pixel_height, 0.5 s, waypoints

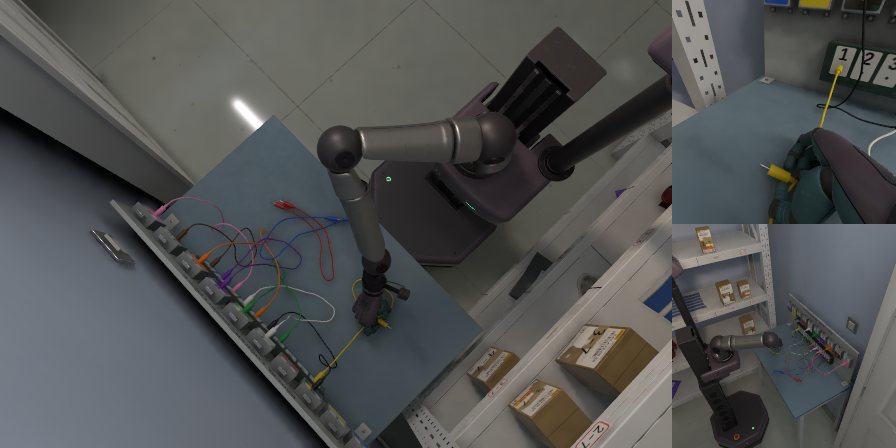R 127 1500 -52, 41 86 -31, -61 0 -79, 8, tips 18 31 106, 18 64 108, 6 43 74, -10 40 66, -22 39 60. Base. Camera 1497, 0 99 15, 100 0 0

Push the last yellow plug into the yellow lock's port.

R380321000500500500492t499505500i500493500m500500500r500500500l500500500 B500500500
